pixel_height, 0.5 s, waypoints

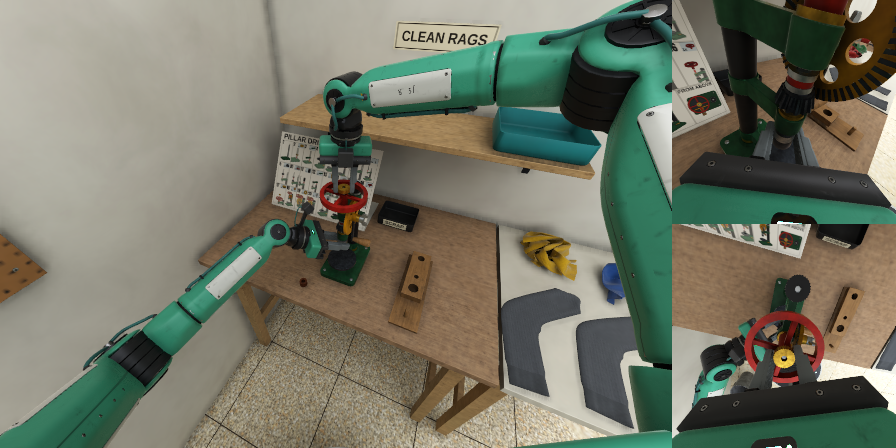R 19 359 531, -1 100 0, 100 1 0, 29. L 21 557 532, 87 41 26, 28 1 -96, 27. Head -5 42. Camera 691, 0 67 74, 100 0 0

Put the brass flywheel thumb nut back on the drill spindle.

R343187330499627500471 L342241133499500500473
